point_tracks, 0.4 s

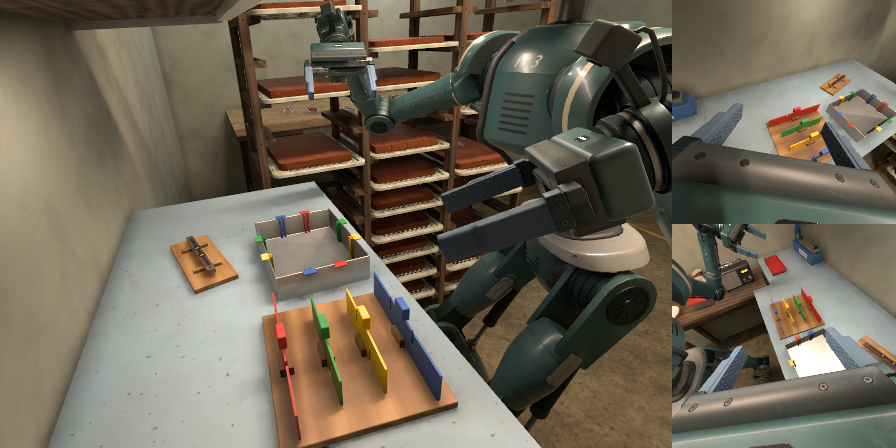R 12 -259 734, 9 86 -50, -100 6 -7, 110. L 105 -5 328, -85 35 38, 27 -32 91, 110. Base. Camera 1261, -6 -89 -45
0: (335.9, 51.1, 0.794)
1: (374.3, 89.2, 0.739)
2: (307.8, 91.2, 0.729)
10: (611.9, 159.6, 0.282)
11: (454.3, 197.7, 0.387)
12: (456.7, 245.5, 0.269)
base: (0.000, 0.000, 0.000)

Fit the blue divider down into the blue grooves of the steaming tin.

0: (336.2, 50.8, 0.794)
1: (374.5, 89.0, 0.739)
2: (308.1, 90.9, 0.729)
10: (612.7, 159.5, 0.282)
11: (454.7, 197.5, 0.387)
12: (457.5, 245.3, 0.269)
base: (0.024, 0.059, 0.022)
